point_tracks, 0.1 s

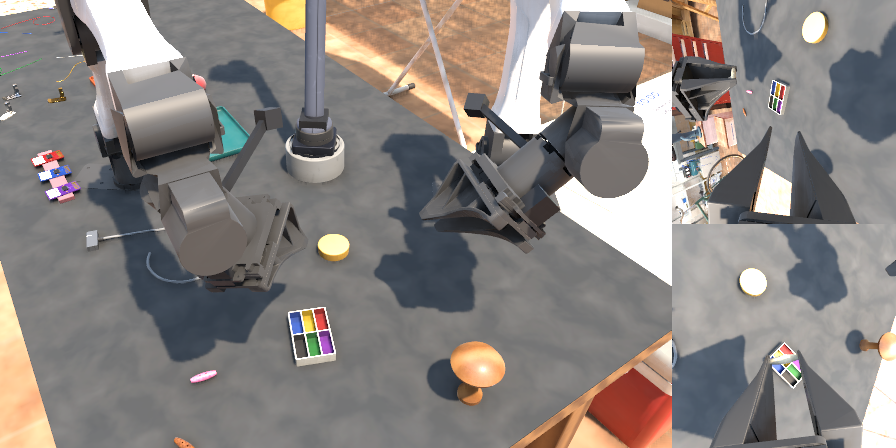R -53 19 671, 46 51 72, 86 -7 -51, 29. L 116 -8 668, -70 63 34, 69 46 56, 26. Camera 575, 0 -76 -65
0: (227.7, 180.7, 0.585)
1: (272.4, 240.1, 0.684)
2: (306.8, 237.9, 0.659)
10: (518.5, 146.5, 0.628)
11: (446.4, 225.0, 0.681)
12: (422.9, 206.2, 0.655)

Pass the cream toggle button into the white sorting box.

0: (241.1, 182.8, 0.583)
1: (276.5, 249.6, 0.678)
2: (311.7, 239.6, 0.664)
10: (544.5, 148.6, 0.623)
11: (468.3, 226.0, 0.678)
12: (446.2, 207.1, 0.652)
